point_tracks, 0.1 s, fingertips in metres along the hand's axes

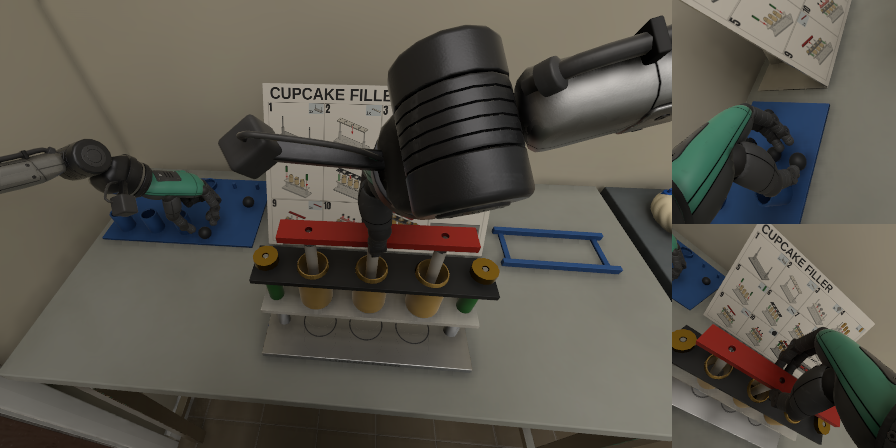R 44 9 358, 0 66 75, 6 -75 66, 23, tips 15 28 124, 23 66 125, 6 66 125, -10 43 56, -22 42 51. L -269 -3 644, 2 66 75, -78 48 -40, 25, tips 15 -27 124, 24 -67 125, 6 -67 125, -10 -40 66, -22 -39 60. Base. Head 11 43. Camera 1321, -2 -66 -75
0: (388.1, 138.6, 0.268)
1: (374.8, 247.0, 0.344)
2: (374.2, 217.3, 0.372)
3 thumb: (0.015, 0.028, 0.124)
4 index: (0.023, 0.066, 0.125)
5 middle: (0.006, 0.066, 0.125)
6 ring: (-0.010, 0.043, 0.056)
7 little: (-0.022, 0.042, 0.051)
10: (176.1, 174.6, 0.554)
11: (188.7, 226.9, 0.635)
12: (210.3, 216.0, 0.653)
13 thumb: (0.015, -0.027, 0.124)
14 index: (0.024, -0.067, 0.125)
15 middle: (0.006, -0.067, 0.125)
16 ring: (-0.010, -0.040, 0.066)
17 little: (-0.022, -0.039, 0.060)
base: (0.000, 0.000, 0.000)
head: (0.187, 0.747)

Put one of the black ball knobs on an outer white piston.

0: (387.6, 143.5, 0.271)
1: (374.3, 243.9, 0.352)
2: (373.9, 224.3, 0.371)
3 thumb: (0.016, 0.046, 0.118)
4 index: (0.022, 0.057, 0.122)
5 middle: (0.006, 0.056, 0.121)
6 ring: (-0.010, 0.044, 0.056)
7 little: (-0.021, 0.041, 0.051)
10: (176.1, 175.6, 0.556)
11: (187.5, 228.2, 0.636)
12: (211.2, 216.3, 0.655)
13 thumb: (0.015, -0.023, 0.124)
14 index: (0.023, -0.070, 0.125)
15 middle: (0.006, -0.070, 0.125)
16 ring: (-0.010, -0.040, 0.065)
17 little: (-0.021, -0.039, 0.060)
